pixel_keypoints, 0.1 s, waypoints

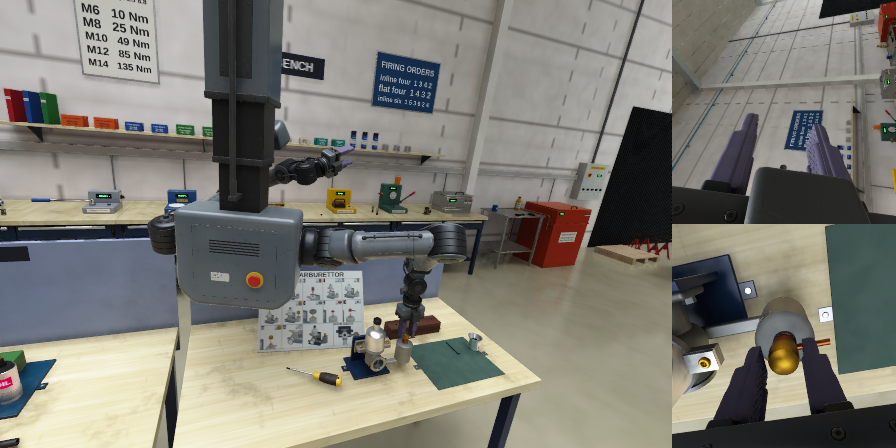R 265 413 1165, -9 96 27, 94 -1 33, 33. L 49 -260 1165, 73 -41 55, -9 73 67, 46. Base. Camera 841, 9 -96 -27

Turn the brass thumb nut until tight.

R574620500568663502571660498 L488410499511407500513384500 B500500500
